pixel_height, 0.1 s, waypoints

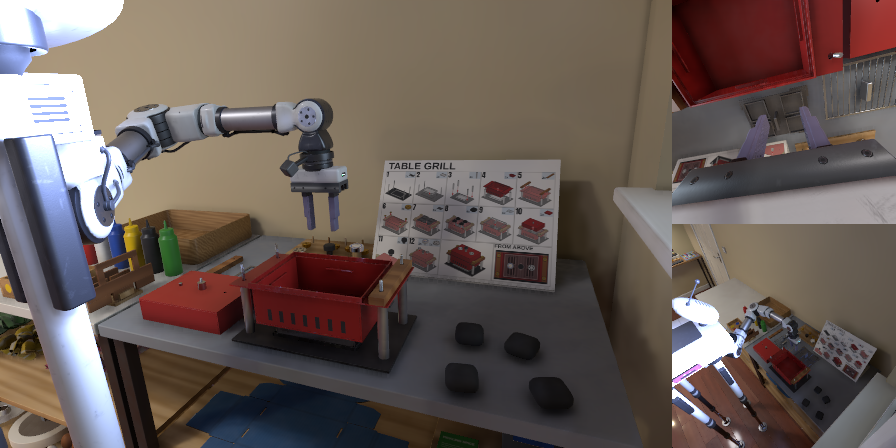R -44 244 853, 1 100 -1, -91 1 41, 44. Base. Camera 423, -2 28 96, 100 6 0

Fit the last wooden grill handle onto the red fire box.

R293225159500500501500 B501501500
